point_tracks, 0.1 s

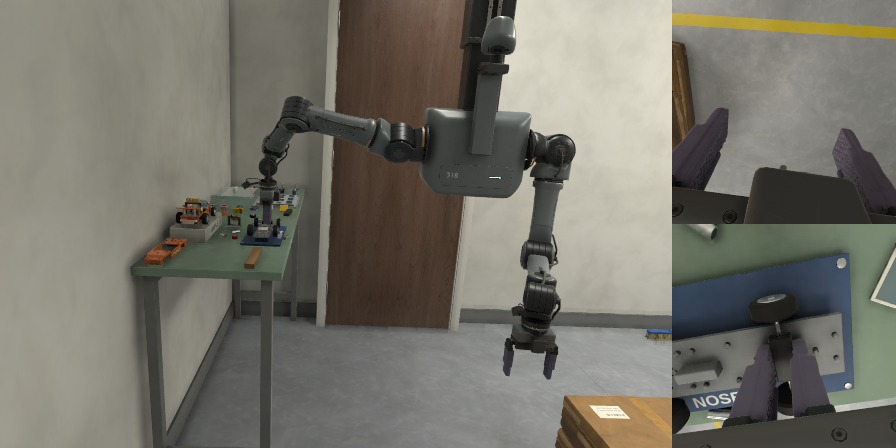R -267 -16 1745, -5 97 25, -2 -25 97, 17. L 503 387 1181, -5 97 25, -100 -6 6, 94. Base. Camera 1325, 5 -97 -25
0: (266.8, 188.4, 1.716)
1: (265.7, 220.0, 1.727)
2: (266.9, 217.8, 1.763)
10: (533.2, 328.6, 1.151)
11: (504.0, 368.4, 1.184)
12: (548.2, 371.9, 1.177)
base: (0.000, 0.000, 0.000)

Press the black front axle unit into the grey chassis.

0: (266.7, 188.6, 1.715)
1: (265.4, 220.7, 1.719)
2: (267.1, 217.5, 1.769)
10: (533.7, 328.5, 1.150)
11: (504.5, 368.3, 1.183)
12: (548.7, 371.8, 1.177)
base: (0.000, 0.000, 0.001)
